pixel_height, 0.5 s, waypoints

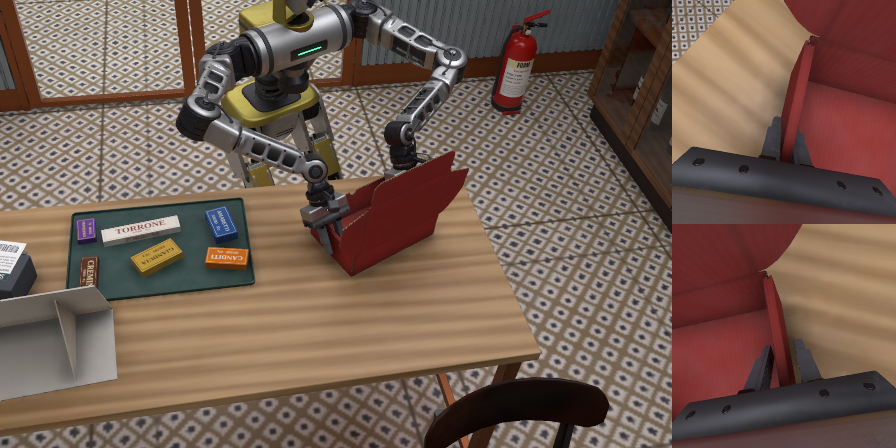R 67 1336 1233, 29 88 -37, -80 1 -61, 30. L 275 1347 1387, 26 89 -36, -80 -1 -60, 9. Base. Camera 1377, 4 71 70, 100 -5 0

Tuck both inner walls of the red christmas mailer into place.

R336247039490501513470 L412209024498500498516 B500500500
